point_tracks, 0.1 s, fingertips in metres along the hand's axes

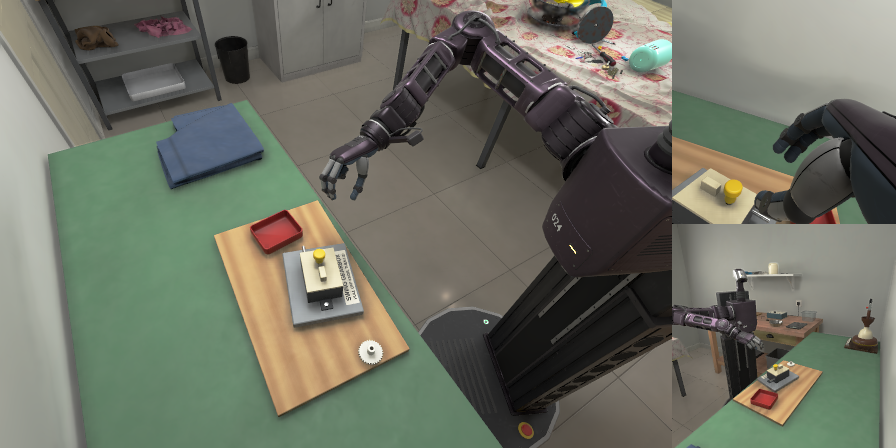R 14 -59 725, -18 94 30, -88 -2 -48, 35, tips 13 16 104, 20 63 105, 5 64 105, -8 33 55, -18 33 50. Camera 738, 3 -63 -77
0: (354.4, 130.9, 0.689)
1: (354.1, 193.8, 0.739)
2: (329.6, 192.1, 0.712)
3 thumb: (0.013, 0.016, 0.104)
4 index: (0.020, 0.063, 0.105)
5 middle: (0.005, 0.064, 0.105)
6 ring: (-0.008, 0.033, 0.055)
7 little: (-0.018, 0.033, 0.050)

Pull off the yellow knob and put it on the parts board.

0: (348.5, 142.3, 0.679)
1: (349.0, 203.6, 0.736)
2: (323.7, 203.1, 0.712)
3 thumb: (0.013, 0.015, 0.104)
6 ring: (-0.009, 0.033, 0.054)
7 little: (-0.018, 0.032, 0.050)
